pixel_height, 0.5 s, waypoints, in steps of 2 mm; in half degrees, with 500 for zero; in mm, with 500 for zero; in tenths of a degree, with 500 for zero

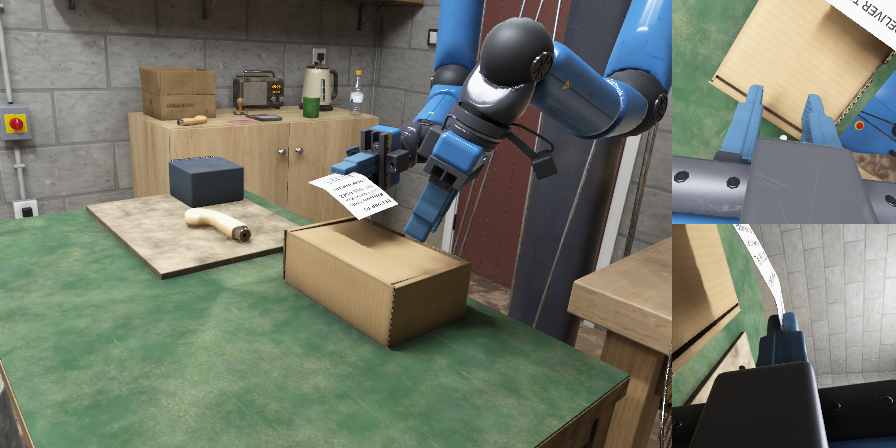R 22 199 810, -65 11 -75, -8 -99 -9, 0. L 123 218 642, -32 94 13, 44 2 90, 36. Base. Camera 1179, 2 33 94, 100 -6 0

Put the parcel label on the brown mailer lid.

R368194480500499500499 L423223480500501499500 B500500500
